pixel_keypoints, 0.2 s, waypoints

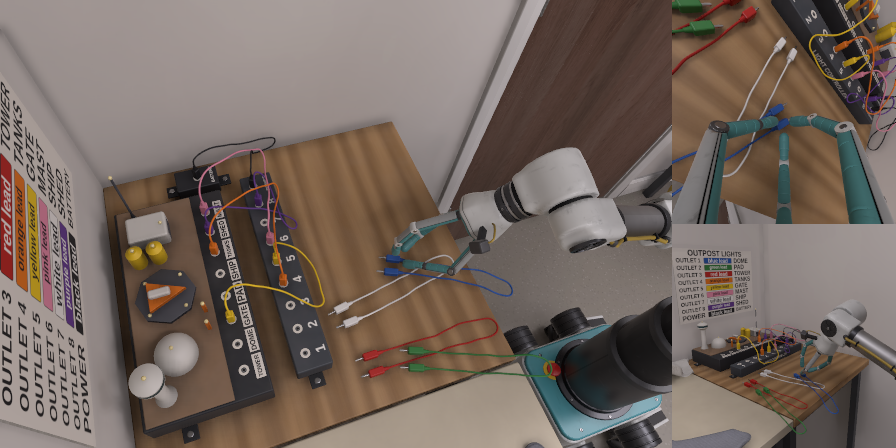R 122 53 866, -67 39 63, -40 -91 14, 20, tips 0 -17 200, 14 8 199, -14 8 200. Base. Camera 802, 5 -51 -86

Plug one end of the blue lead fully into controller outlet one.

R619506508569562507559527507t500500500i500500500m500500500 B500500500
